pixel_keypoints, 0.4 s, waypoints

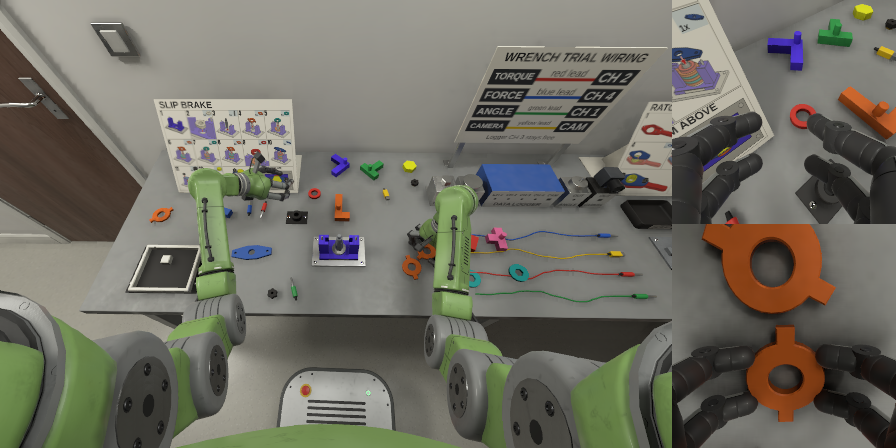R 279 88 852, 0 54 84, -64 -65 42, 40, tips 18 -27 131, 18 29 130, -18 29 130, -18 -28 130. L -165 -127 848, 53 -15 84, 74 56 -37, 33, tips 18 25 147, 18 -25 146, -18 -25 146, -18 25 146. Base. Head 2 57. Camera 760, 0 -55 -84

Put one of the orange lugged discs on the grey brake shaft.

R602503471594543478583527472t500505499i500495499m500495499r500503500 L416439500453445498439430502i500500500m500500500r500501500 B500500500
